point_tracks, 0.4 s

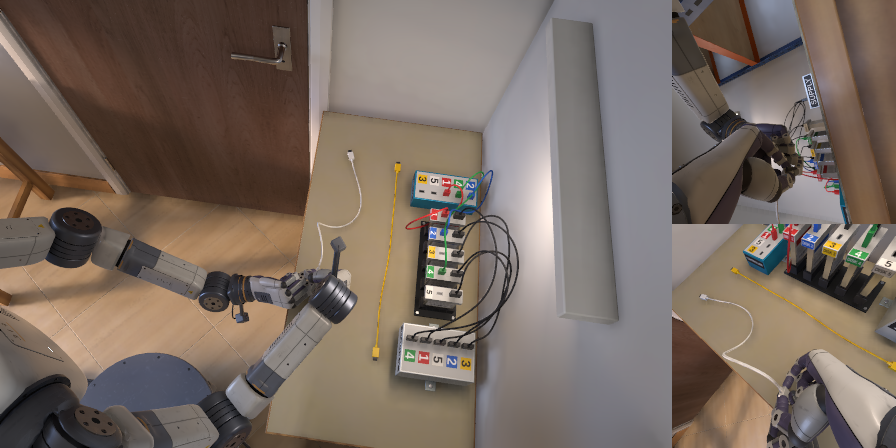R -50 111 1175, -64 -11 76, 76 6 65, 3, tips 18 34 106, 18 60 108, 7 45 62, -10 43 56, -22 42 51. L -53 122 1171, 81 -47 35, -57 -47 67, 0, tips 15 -38 124, 16 -56 126, 6 -44 64, -10 -41 57, -22 -41 52. Base. Camera 2000, 4 -40 -91
0: (348.0, 281.8, 1.084)
1: (309.5, 271.2, 1.168)
2: (317.5, 271.3, 1.183)
3: (0.018, 0.034, 0.106)
4: (0.018, 0.060, 0.108)
5: (0.007, 0.045, 0.062)
6: (-0.010, 0.043, 0.056)
7: (-0.022, 0.042, 0.051)
10: (267.2, 303.8, 1.129)
11: (309.5, 273.7, 1.178)
12: (314.2, 278.4, 1.165)
13: (0.015, -0.038, 0.124)
14: (0.016, -0.056, 0.126)
15: (0.006, -0.044, 0.064)
16: (-0.010, -0.041, 0.057)
17: (-0.022, -0.041, 0.052)
base: (0.000, 0.000, 0.000)

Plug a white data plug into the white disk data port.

0: (348.1, 281.9, 1.084)
1: (308.2, 271.3, 1.165)
2: (318.9, 271.3, 1.185)
3: (0.017, 0.027, 0.107)
4: (0.017, 0.067, 0.107)
5: (0.007, 0.045, 0.064)
6: (-0.010, 0.043, 0.057)
7: (-0.021, 0.041, 0.052)
10: (267.0, 303.8, 1.129)
11: (309.2, 273.7, 1.178)
12: (314.0, 278.4, 1.165)
13: (0.017, -0.053, 0.118)
14: (0.019, -0.038, 0.119)
15: (0.006, -0.045, 0.062)
16: (-0.011, -0.043, 0.056)
17: (-0.021, -0.041, 0.051)
